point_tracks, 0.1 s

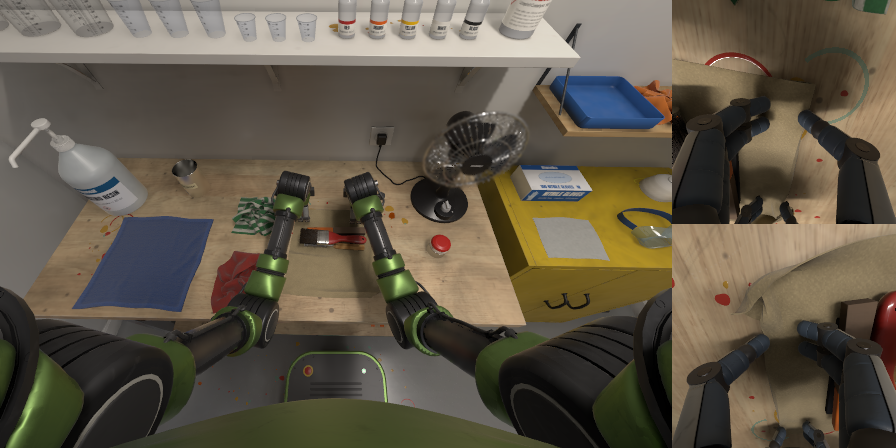R 70 -36 910, 0 53 85, -5 85 -53, 28, tips 0 -23 145, 12 21 146, -12 22 146. L -110 -42 914, 0 53 85, 1 -85 53, 28, tips 0 23 146, 12 -22 147, -12 -22 147. Base. Head 0 58. Camera 1677, 0 -53 -85
0: (356.8, 191.6, 0.809)
1: (354.6, 207.4, 0.923)
2: (354.5, 218.5, 0.898)
3: (0.000, -0.023, 0.145)
4: (0.012, 0.021, 0.146)
5: (-0.012, 0.022, 0.146)
10: (300.1, 189.8, 0.812)
11: (304.6, 205.9, 0.927)
12: (303.6, 216.9, 0.901)
13: (0.000, 0.023, 0.146)
14: (0.012, -0.022, 0.147)
15: (-0.012, -0.022, 0.147)
base: (0.000, 0.000, 0.000)
head: (0.001, 1.013)

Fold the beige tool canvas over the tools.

0: (356.8, 192.7, 0.812)
1: (354.5, 208.3, 0.927)
2: (354.4, 219.5, 0.901)
4: (0.012, 0.022, 0.146)
10: (300.2, 190.9, 0.816)
11: (304.7, 206.8, 0.930)
12: (303.7, 217.8, 0.905)
